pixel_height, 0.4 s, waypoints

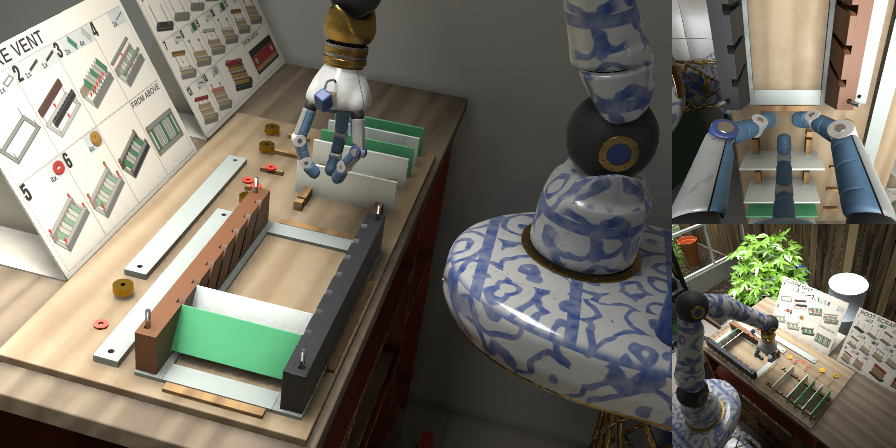R 43 586 1136, -6 98 -19, -70 10 71, 23, tips 0 -19 147, 17 9 146, -17 10 147. Camera 707, 5 51 86, 100 -9 0

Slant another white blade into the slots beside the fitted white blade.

R346148109520500494501t500500499i500500500m500500500
